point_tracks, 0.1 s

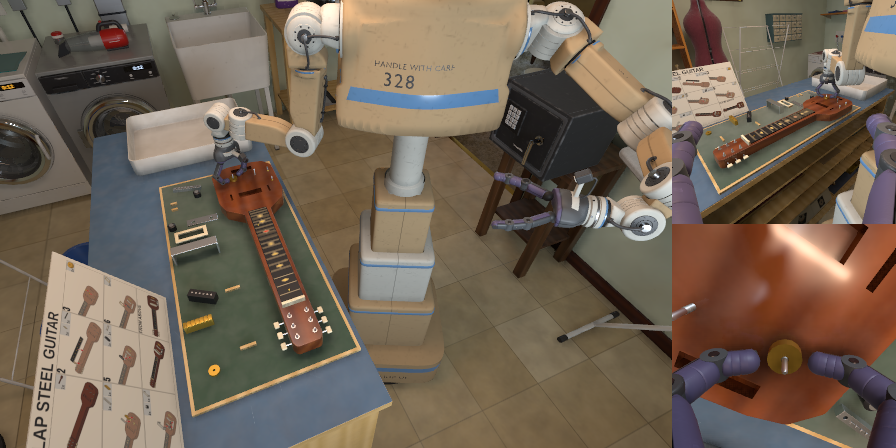R -347 -152 1316, 1 70 72, -64 55 -53, 34, tips 0 -25 130, 0 25 131. L 325 -49 768, -95 -16 26, 30 -69 66, 126, tips 0 75 146, 0 -74 147. Base. Camera 888, -1 -70 -71
0: (225.2, 148.8, 1.229)
1: (238.8, 174.4, 1.330)
2: (226.4, 182.2, 1.301)
3: (0.000, -0.025, 0.130)
4: (0.000, 0.025, 0.131)
10: (566.4, 207.5, 0.737)
11: (499.8, 176.1, 0.816)
12: (498.7, 223.8, 0.719)
13: (0.000, 0.075, 0.146)
14: (0.000, -0.074, 0.147)
base: (0.000, 0.000, 0.000)

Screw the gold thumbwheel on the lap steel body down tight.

0: (225.0, 148.7, 1.229)
1: (235.6, 173.3, 1.334)
2: (229.4, 183.3, 1.297)
3: (0.000, -0.026, 0.130)
10: (566.5, 207.6, 0.737)
11: (499.9, 176.1, 0.816)
12: (498.8, 223.9, 0.719)
